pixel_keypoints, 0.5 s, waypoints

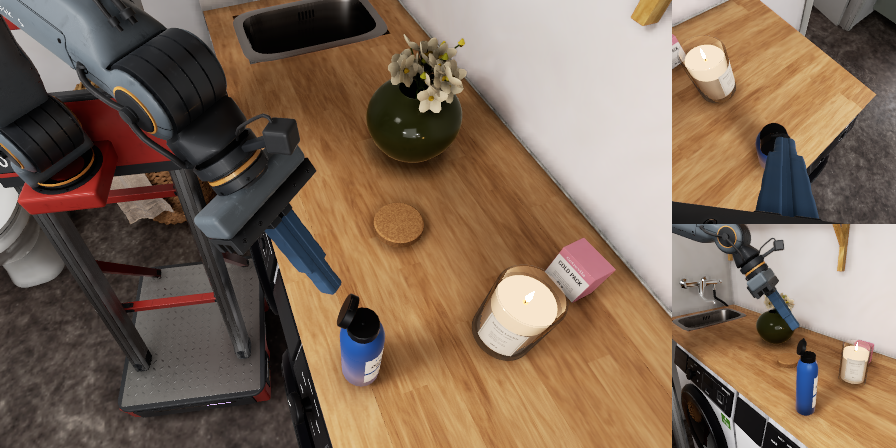R -11 70 505, 51 72 48, -53 70 -48, 0. Camera 769, -3 -58 -82

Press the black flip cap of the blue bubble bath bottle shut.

R449512552506601547498620548
